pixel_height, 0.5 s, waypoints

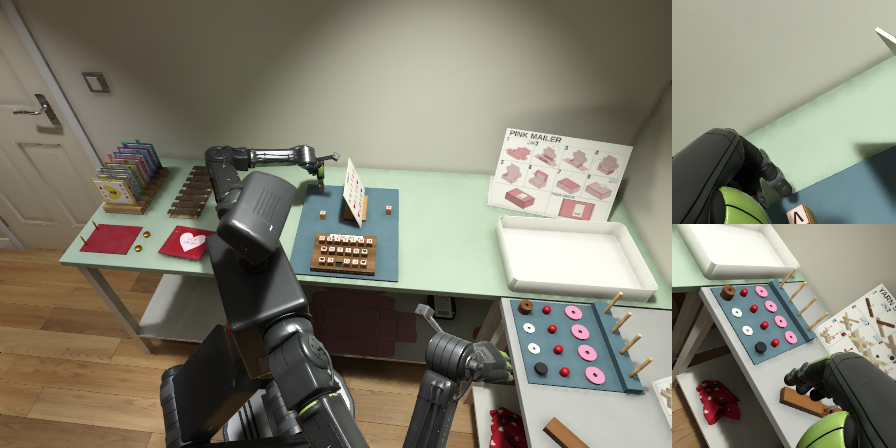R 261 815 354, 0 100 0, 92 0 40, 96, tips 15 -12 123, 21 106 124, 4 106 125, -13 107 122, -28 104 102. L -79 1036 1254, 14 99 0, -3 0 -100, 15, tips 15 -25 124, 16 -68 126, 7 -43 74, -10 -41 66, -22 -40 59. Base. Camera 1107, -2 72 70, 100 2 0

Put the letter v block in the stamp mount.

R470373292500500500500 L320183050500500500502t500501500i499499500m500500500r500500500l500500500 B500500499
